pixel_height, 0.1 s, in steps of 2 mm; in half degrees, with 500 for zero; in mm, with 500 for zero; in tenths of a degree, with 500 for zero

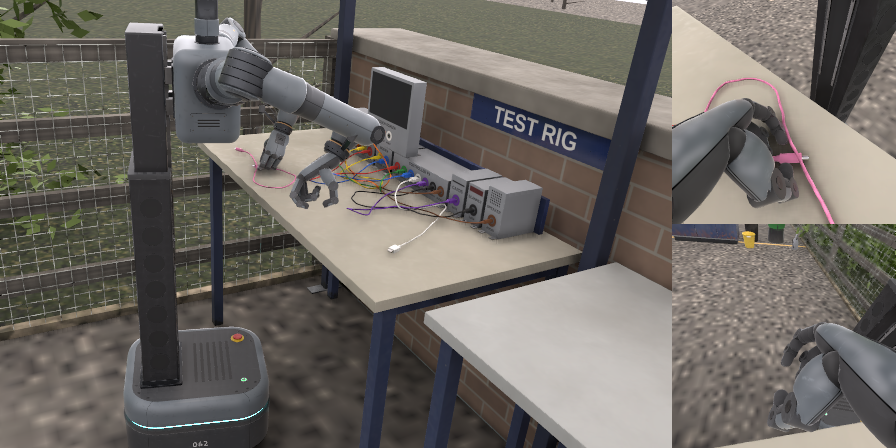R -8 577 1364, 15 88 -45, -99 15 -4, 18, tips 17 23 108, 26 71 109, 6 44 75, -13 40 67. L -210 720 2040, -44 88 16, -11 -23 97, 13, tips 17 -26 108, 26 -67 109, 6 -44 75, -13 -40 67. Base. Camera 1568, 3 41 91, 100 -7 0

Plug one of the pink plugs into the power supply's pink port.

R315208495500500500501t500500500i500500500m500500500r500500500 L260167421500500500501t500500500i500500500m500500500r500500500 B500500500
